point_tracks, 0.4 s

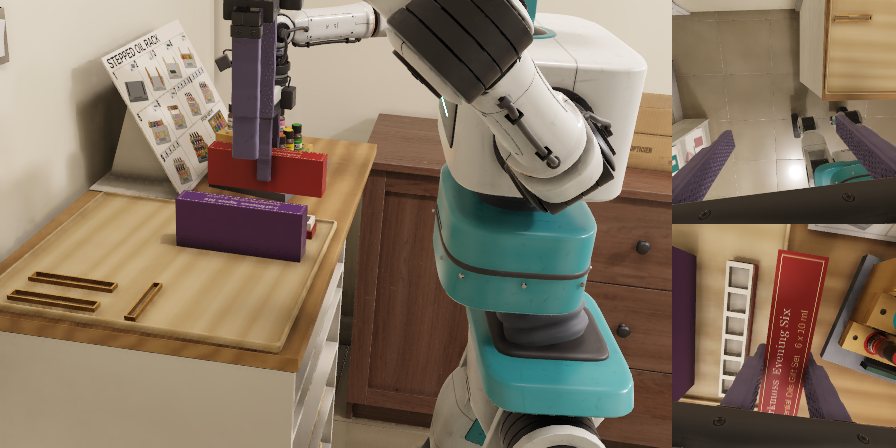R -127 -101 1528, -6 91 41, 17 -39 90, 41. L -85 -104 863, -6 91 41, 4 -41 91, 128. Base. Camera 631, 6 -91 -41
0: (268.4, 105.4, 1.479)
1: (262.3, 173.9, 1.500)
2: (270.5, 162.9, 1.556)
10: (256.0, 6.8, 0.814)
11: (262.1, 104.2, 0.930)
12: (243.8, 146.7, 0.795)
base: (0.000, 0.000, 0.000)

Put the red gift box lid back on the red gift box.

0: (265.2, 107.4, 1.464)
1: (261.1, 175.2, 1.494)
2: (267.7, 165.7, 1.537)
